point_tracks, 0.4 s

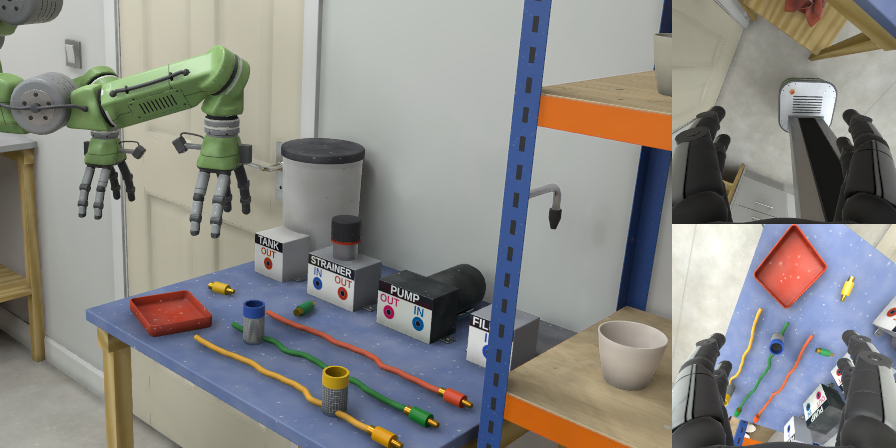R -201 -12 1495, -4 95 30, 25 -28 93, 126, tips 18 -74 147, 18 74 147, -18 74 147, -18 -74 147. L -500 -45 1859, -4 95 30, -25 28 -93, 126, tips 18 74 147, 18 -74 147, -18 -74 147, -18 74 147. Base. Camera 667, 4 -95 -30
0: (221.0, 149.6, 1.459)
1: (204.4, 228.1, 1.428)
2: (235.7, 205.4, 1.563)
3: (0.018, -0.074, 0.147)
4: (0.018, 0.074, 0.147)
5: (-0.018, 0.074, 0.147)
6: (-0.018, -0.074, 0.147)
10: (104.7, 148.9, 1.823)
11: (89.4, 211.4, 1.791)
12: (122.9, 194.1, 1.927)
13: (0.018, 0.074, 0.147)
14: (0.018, -0.074, 0.147)
15: (-0.018, -0.074, 0.147)
16: (-0.018, 0.074, 0.147)
base: (0.000, 0.000, 0.000)

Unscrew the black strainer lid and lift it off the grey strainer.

0: (221.1, 149.9, 1.459)
1: (204.5, 228.4, 1.428)
2: (235.8, 205.6, 1.563)
10: (104.7, 148.9, 1.823)
11: (89.5, 211.5, 1.791)
12: (123.0, 194.2, 1.926)
base: (0.023, -0.121, 0.179)
